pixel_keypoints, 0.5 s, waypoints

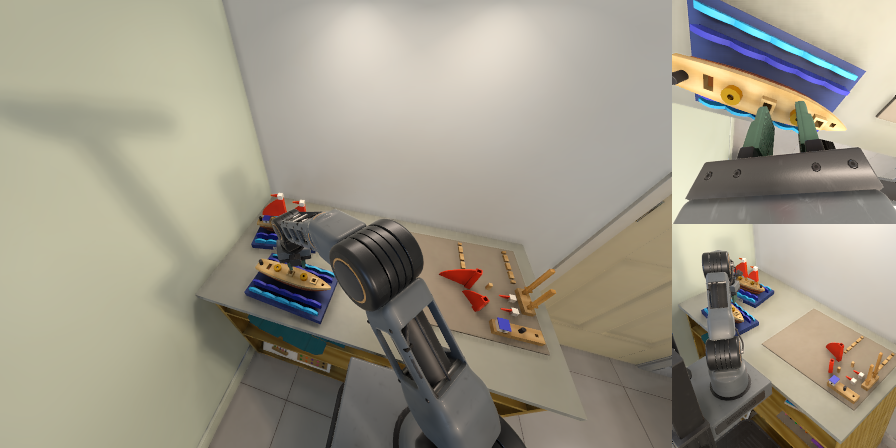R -128 126 734, -3 65 76, 98 -14 15, 29. Base. Camera 1555, 0 -70 -71

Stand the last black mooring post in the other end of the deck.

R522546456512576470527580449 B500500500
